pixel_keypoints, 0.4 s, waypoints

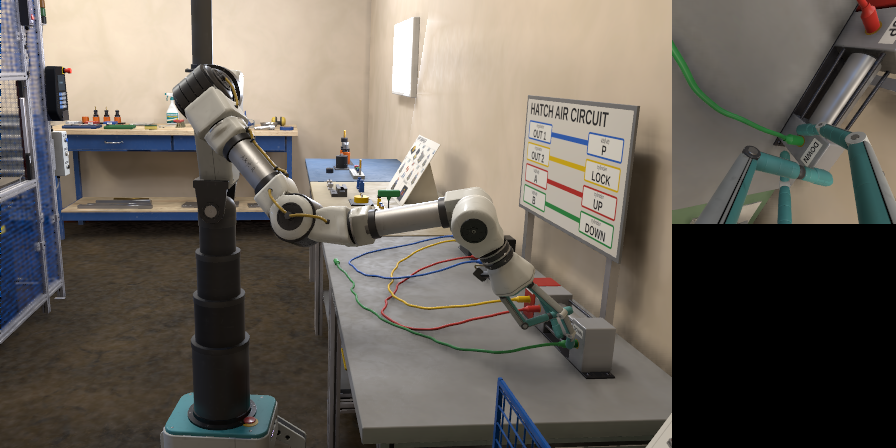R 417 223 1209, 58 78 23, 81 -58 -8, 57, tips 0 53 154, 21 14 201, -22 14 201. Base. Camera 545, 1 -97 -23

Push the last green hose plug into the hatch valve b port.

R681595498698682498730651498t500500499i498498499m503497499 B500500500
